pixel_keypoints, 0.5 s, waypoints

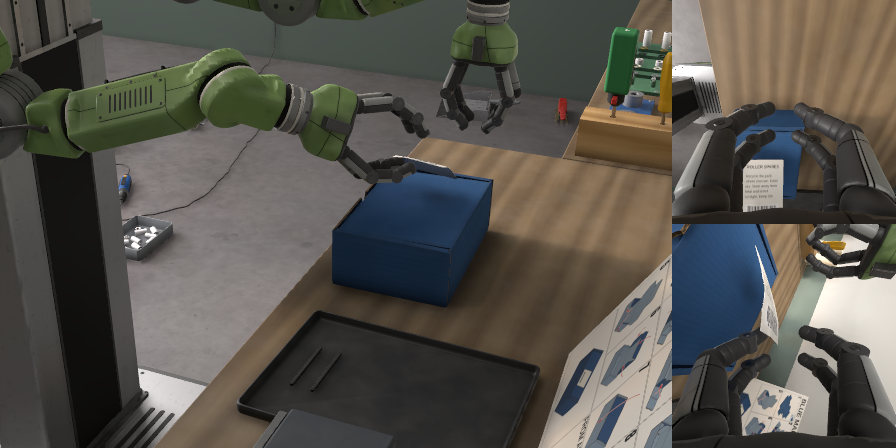R 92 -101 1218, 89 25 38, 32 -94 -15, 33, tips 18 -24 146, 18 25 147, -18 24 147, -18 -24 147. L 213 -158 1394, -1 89 46, 93 18 -32, 20, tips 18 18 146, 18 -18 146, -18 -18 146, -18 17 146. Base. Camera 1409, 1 -89 -46

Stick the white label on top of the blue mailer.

R485391512558459512573398511t500500500i500499500m500499500r500500500 L628238481636359481607353483i500500500m500500500r500500500 B500500500
